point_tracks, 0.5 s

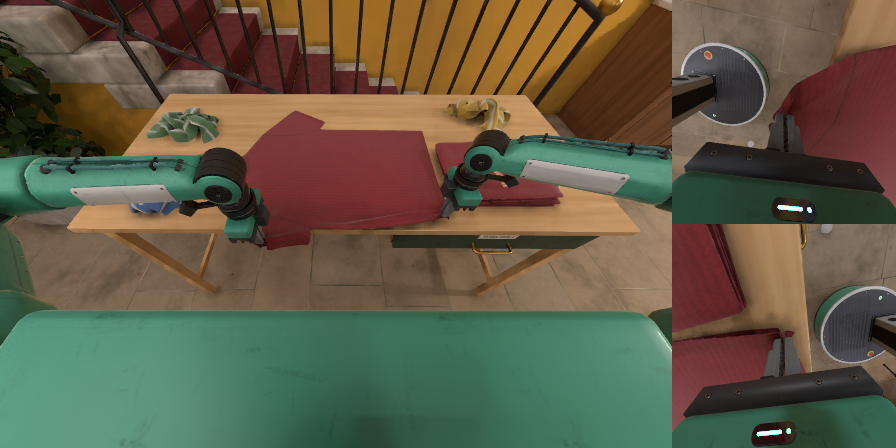R 318 -38 647, 0 55 84, 0 84 -55, 4. L -189 33 549, 0 54 84, 1 -84 54, 3. Base. Head 0 57. Camera 1385, 0 -54 -84
0: (465.3, 180.7, 0.547)
1: (444.0, 206.6, 0.654)
2: (446.2, 213.3, 0.641)
10: (240.4, 207.1, 0.448)
11: (258.8, 232.4, 0.556)
12: (256.9, 240.7, 0.543)
base: (0.000, 0.000, 0.000)
head: (0.002, 1.001)

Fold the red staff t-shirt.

0: (464.8, 180.4, 0.549)
1: (443.8, 206.6, 0.656)
2: (445.9, 212.9, 0.643)
10: (240.8, 206.5, 0.450)
11: (258.9, 232.3, 0.557)
12: (257.2, 240.1, 0.545)
base: (0.001, 0.000, 0.000)
head: (0.002, 0.999)
